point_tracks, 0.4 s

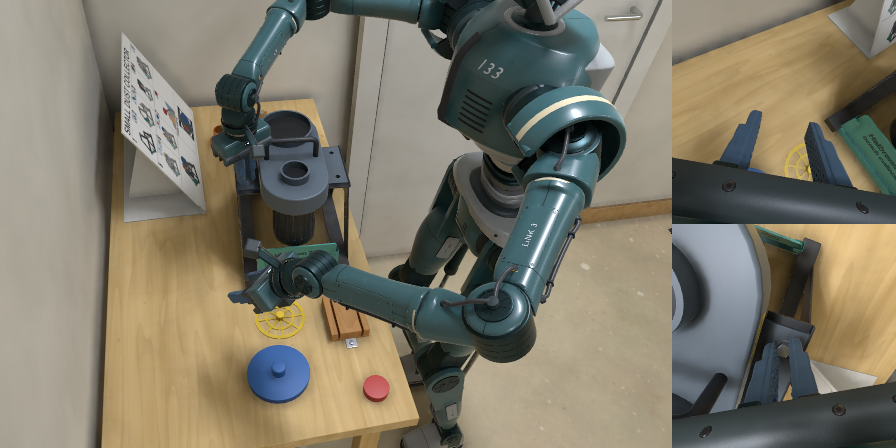R -187 -100 1280, -2 67 74, -75 48 -45, 12. L -167 116 1126, -65 18 74, 53 -58 61, 45. Base. Camera 1084, 6 -69 -72
0: (239.7, 130.1, 1.191)
1: (251.3, 171.7, 1.288)
2: (238.7, 178.6, 1.273)
10: (282.4, 279.1, 1.038)
11: (254.6, 275.0, 1.146)
12: (232.5, 297.9, 1.106)
base: (0.000, 0.000, 0.000)

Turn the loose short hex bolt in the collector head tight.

0: (239.4, 130.4, 1.192)
1: (251.6, 176.2, 1.280)
2: (238.3, 174.8, 1.282)
10: (282.4, 279.2, 1.038)
11: (254.5, 275.0, 1.146)
12: (232.5, 297.9, 1.106)
